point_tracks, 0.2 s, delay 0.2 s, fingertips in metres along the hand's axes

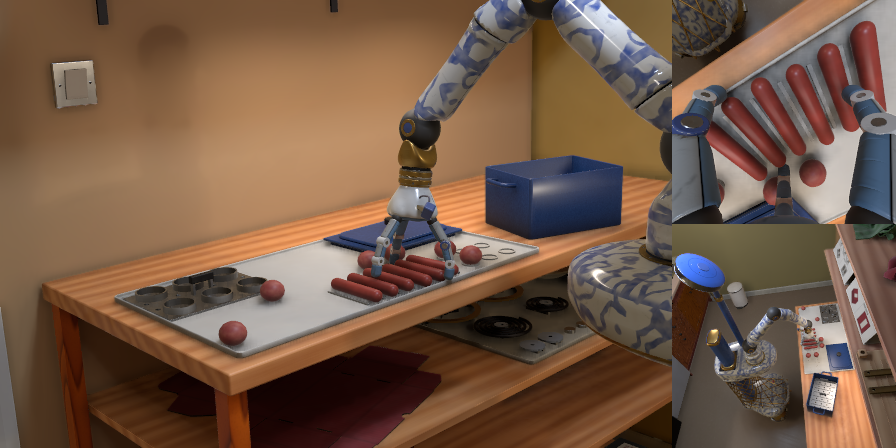R 129 78 1602, -8 99 13, -95 -12 29, 141, tips 0 -77 147, 67 39 147, -70 40 147. Base. Camera 505, -4 -97 -25
0: (412.0, 200.4, 1.586)
1: (449.5, 271.7, 1.579)
2: (363.3, 260.0, 1.625)
3 thumb: (0.000, -0.077, 0.147)
4 index: (0.067, 0.039, 0.147)
5 middle: (-0.070, 0.040, 0.147)
base: (0.000, 0.000, 0.000)

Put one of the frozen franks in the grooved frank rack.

0: (412.0, 200.6, 1.586)
1: (446.8, 271.5, 1.580)
2: (365.7, 260.4, 1.624)
3 thumb: (0.000, -0.073, 0.148)
4 index: (0.060, 0.035, 0.149)
5 middle: (-0.064, 0.037, 0.149)
